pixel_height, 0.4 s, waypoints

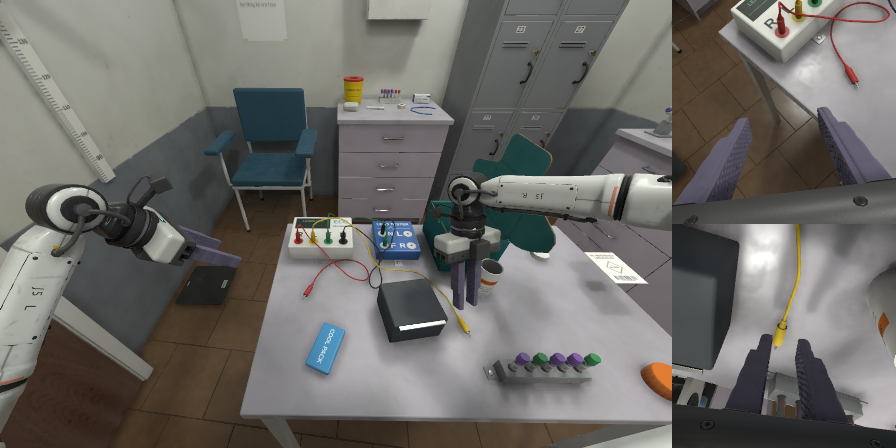R 296 497 315, 12 91 -40, 96 0 28, 25. L -248 397 372, 38 81 45, 77 0 -64, 70. Base. Camera 560, 0 65 76, 100 0 0

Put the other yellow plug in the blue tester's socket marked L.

R468304064496500499500 L223252163 B500500500
